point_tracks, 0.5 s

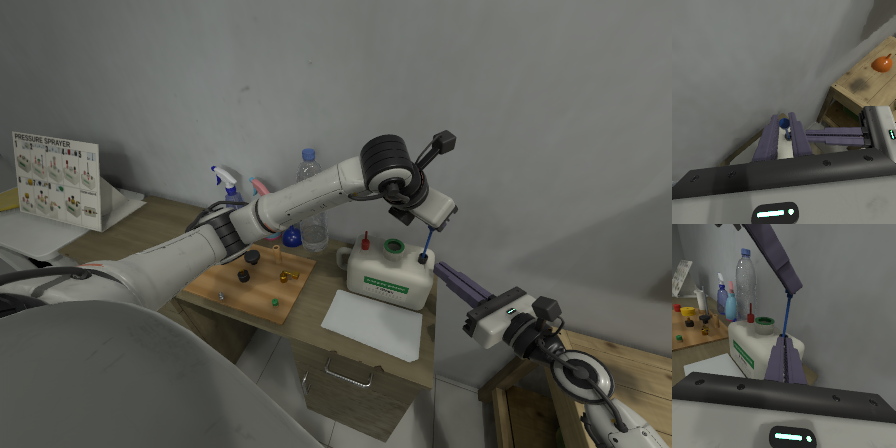R 236 102 553, -42 -44 79, 90 -27 33, 3. L 210 -4 530, 56 28 78, 59 52 -61, 19. Base. Head 36 40. Camera 593, 0 -77 -64
0: (489.8, 306.7, 0.458)
1: (436.6, 270.3, 0.550)
2: (444.6, 266.9, 0.557)
10: (416.5, 201.1, 0.436)
11: (441.1, 225.7, 0.518)
12: (425.9, 216.3, 0.542)
base: (0.000, 0.000, 0.000)
head: (0.620, 0.699)

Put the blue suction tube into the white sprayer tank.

0: (490.0, 306.6, 0.458)
1: (436.2, 270.5, 0.549)
2: (445.3, 266.5, 0.558)
10: (407.9, 233.4, 0.486)
11: (428.3, 248.7, 0.573)
12: (421.3, 243.8, 0.585)
head: (0.618, 0.699)
